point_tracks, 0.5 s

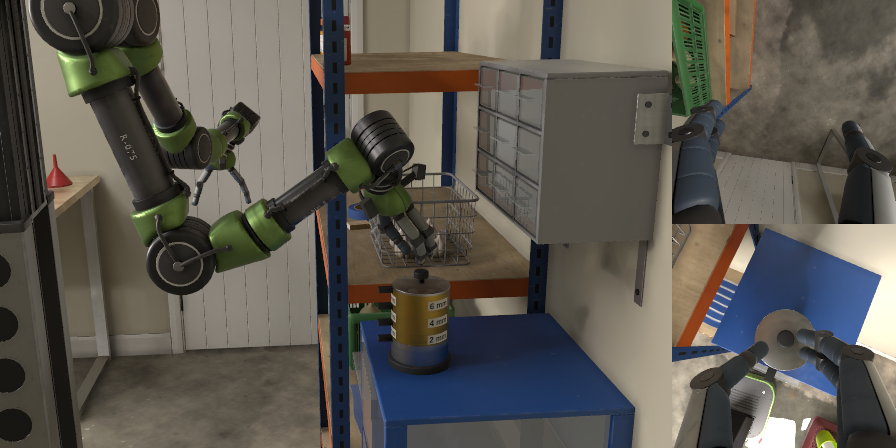R 132 44 1250, 45 78 43, 52 16 -84, 32, tips 0 -26 145, 12 22 146, -12 24 147. L -324 -71 2090, 2 97 26, -99 6 -15, 126, tips 0 75 145, 12 -74 147, -12 -74 147. Base. Camera 578, -2 -97 -26
0: (383.2, 192.1, 1.198)
1: (403.7, 246.0, 1.272)
2: (422.3, 251.7, 1.228)
3: (0.000, -0.026, 0.145)
4: (0.012, 0.022, 0.146)
5: (-0.012, 0.024, 0.147)
10: (218.4, 156.3, 2.059)
11: (194.7, 199.5, 2.079)
12: (246.7, 196.8, 2.102)
13: (0.000, 0.075, 0.145)
14: (0.012, -0.074, 0.147)
15: (-0.012, -0.074, 0.147)
base: (0.000, 0.000, 0.000)

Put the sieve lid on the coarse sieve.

0: (317.6, 193.3, 1.169)
1: (350.1, 238.6, 1.257)
2: (376.4, 245.0, 1.187)
3: (0.000, -0.040, 0.146)
4: (0.012, 0.039, 0.147)
5: (-0.012, 0.039, 0.147)
10: (218.1, 156.3, 2.059)
11: (194.5, 199.5, 2.079)
12: (246.5, 196.7, 2.101)
base: (0.000, 0.000, 0.001)
